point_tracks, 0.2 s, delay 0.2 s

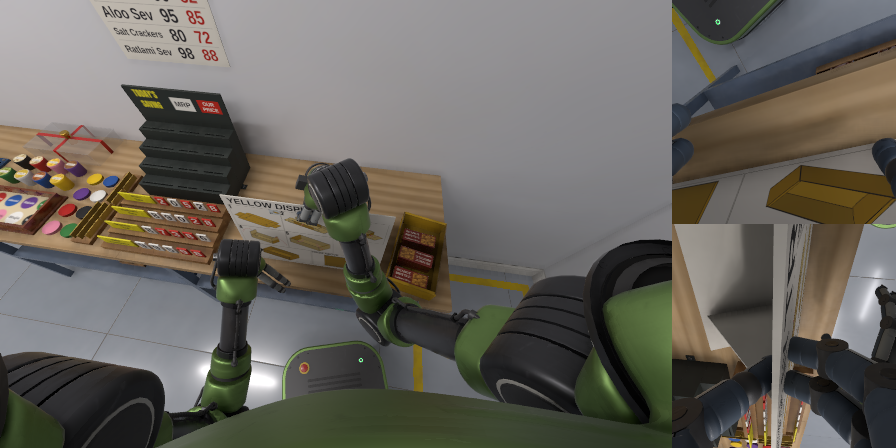R -74 -28 594, -35 40 85, -2 90 -43, 0, tips 0 -8 144, 12 9 146, -12 5 146. L -193 144 711, 24 48 85, -77 -43 46, 111, tips 0 64 146, 12 -64 147, -12 -64 147. Base. Camera 769, 0 -53 -85
0: (319.1, 185.0, 0.492)
1: (304.6, 207.6, 0.598)
2: (304.0, 214.9, 0.589)
3: (0.000, -0.008, 0.144)
4: (0.012, 0.009, 0.146)
5: (-0.012, 0.005, 0.146)
10: (245.6, 257.9, 0.609)
11: (254.0, 261.3, 0.741)
12: (283.6, 285.4, 0.680)
13: (0.000, 0.064, 0.146)
14: (0.012, -0.064, 0.147)
15: (-0.012, -0.064, 0.147)
base: (0.000, 0.000, 0.000)

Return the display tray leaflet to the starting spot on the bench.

0: (325.3, 165.7, 0.531)
1: (310.3, 193.6, 0.633)
2: (309.6, 199.9, 0.623)
3: (0.000, 0.008, 0.136)
4: (0.012, -0.006, 0.138)
5: (-0.012, -0.013, 0.137)
10: (245.7, 257.7, 0.609)
11: (254.1, 261.2, 0.741)
12: (283.6, 285.2, 0.681)
